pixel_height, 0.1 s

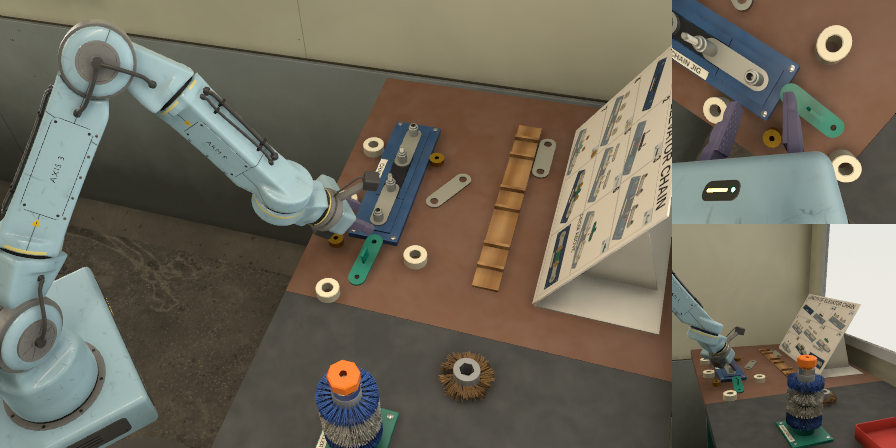R -52 999 863, 61 75 25, 38 0 -93, 49. Base. Camera 1056, -8 75 66, 99 10 0

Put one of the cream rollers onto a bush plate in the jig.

R349246059496504513499
